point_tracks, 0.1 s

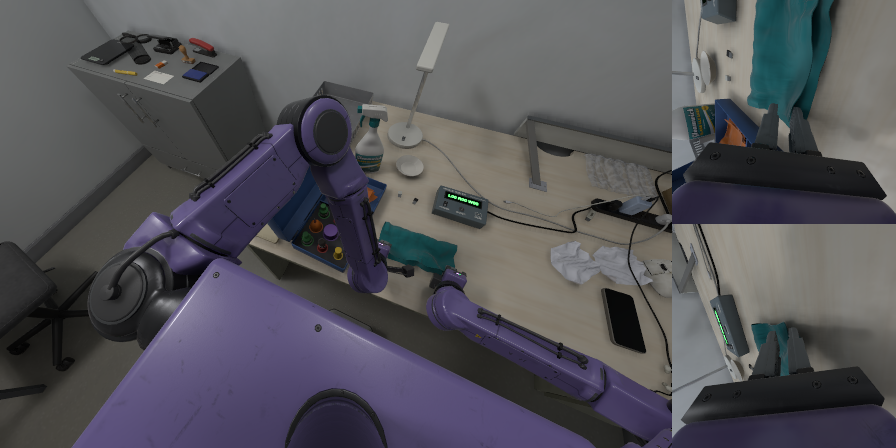R 339 148 673, 44 -19 88, -26 91 33, 16. L 150 75 713, 36 -22 91, -26 91 32, 19. Base. Head 25 62. Camera 696, 0 -47 -88
0: (448.2, 290.5, 0.568)
1: (450.4, 267.1, 0.667)
2: (445.3, 277.1, 0.679)
10: (374.3, 260.7, 0.604)
11: (380.0, 252.1, 0.719)
12: (384.0, 241.2, 0.707)
base: (0.000, 0.000, 0.000)
head: (0.435, 1.082)

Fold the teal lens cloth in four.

0: (453.4, 298.3, 0.552)
1: (454.8, 273.1, 0.652)
2: (449.6, 283.3, 0.664)
10: (371.9, 265.1, 0.586)
11: (375.5, 255.6, 0.704)
12: (379.6, 244.5, 0.692)
